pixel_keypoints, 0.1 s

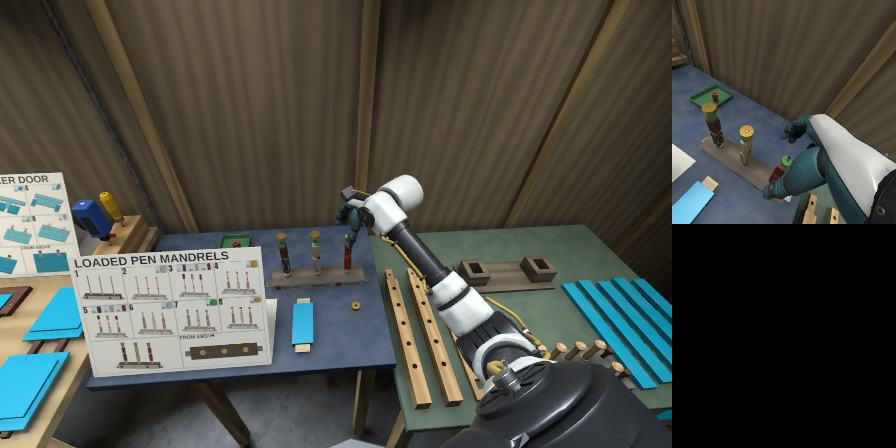R 25 22 787, -34 75 57, -23 -65 72, 73, tips 15 4 127, 23 90 125, 6 93 125, -10 40 66, -21 39 59. Base. Head -33 41. Camera 1557, 0 -75 -66

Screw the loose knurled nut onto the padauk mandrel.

R520466494512538499499508484t500502497i500488500m500488500r500500500l500500500 B500500500
